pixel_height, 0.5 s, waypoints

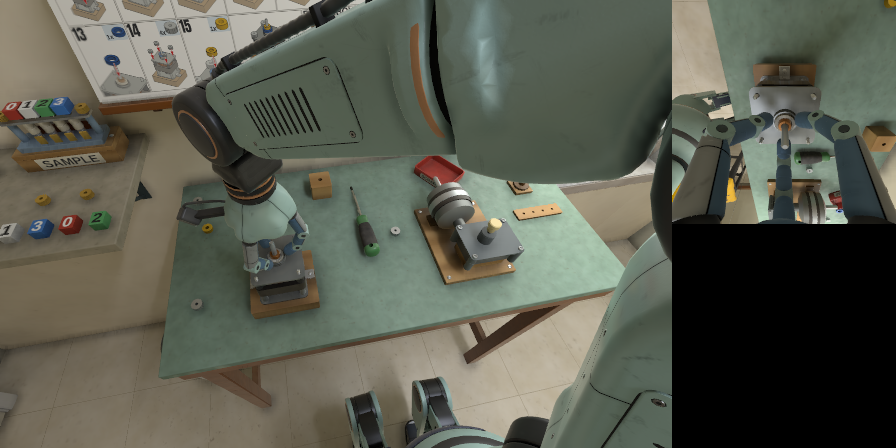R -101 432 259, 1 100 0, 33 0 95, 30, tips 0 -23 147, 20 11 147, -20 11 147. Base. Camera 571, 0 81 59, 100 0 0

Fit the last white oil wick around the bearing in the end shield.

R272249139501500500487t500505500i495497500m505497500 B499500500
